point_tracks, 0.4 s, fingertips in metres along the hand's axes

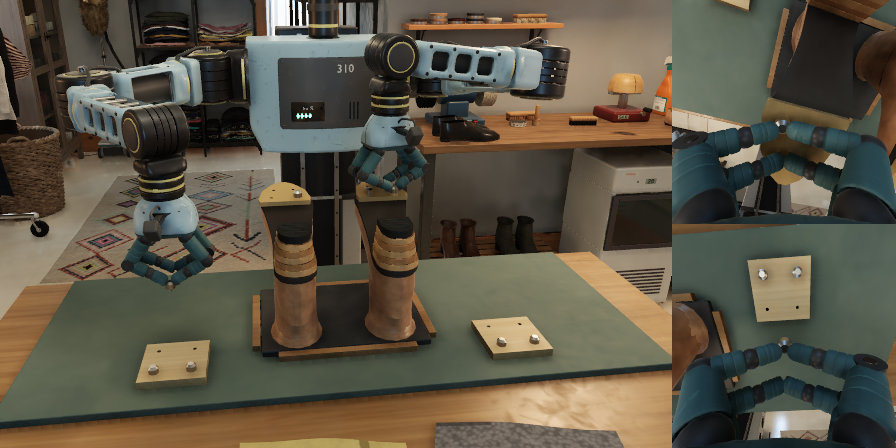R -233 85 842, 1 93 37, -100 3 -7, 4, tips 19 -9 109, 19 11 109, -19 5 108, -19 -6 107. L 85 -50 967, 0 93 36, -92 14 -36, 5, tips 19 9 106, 19 -12 105, -19 -7 108, -19 7 108. Base. Camera 1383, 0 -93 -37
0: (163.5, 203.2, 0.798)
1: (181.2, 281.4, 0.842)
2: (164.5, 282.1, 0.841)
3 thumb: (0.019, -0.009, 0.109)
4 index: (0.019, 0.011, 0.109)
5 middle: (-0.019, 0.005, 0.108)
6 ring: (-0.019, -0.006, 0.107)
10: (388.6, 120.6, 0.924)
11: (379.6, 193.9, 0.962)
12: (393.3, 192.0, 0.971)
13 thumb: (0.019, 0.009, 0.106)
14 index: (0.019, -0.012, 0.105)
15 middle: (-0.019, -0.007, 0.108)
16 ring: (-0.019, 0.007, 0.108)
base: (0.000, 0.000, 0.000)

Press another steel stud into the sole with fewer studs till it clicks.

0: (220.0, 132.6, 0.834)
1: (232.9, 211.4, 0.878)
2: (219.7, 211.2, 0.879)
3 thumb: (0.019, -0.004, 0.106)
4 index: (0.019, 0.002, 0.103)
5 middle: (-0.019, 0.001, 0.105)
6 ring: (-0.019, -0.001, 0.104)
10: (390.3, 113.3, 0.918)
11: (375.9, 187.6, 0.955)
12: (399.0, 184.5, 0.970)
13 thumb: (0.019, 0.019, 0.109)
14 index: (0.019, -0.019, 0.109)
15 middle: (-0.019, -0.015, 0.108)
16 ring: (-0.019, 0.016, 0.109)
base: (0.000, 0.000, 0.001)
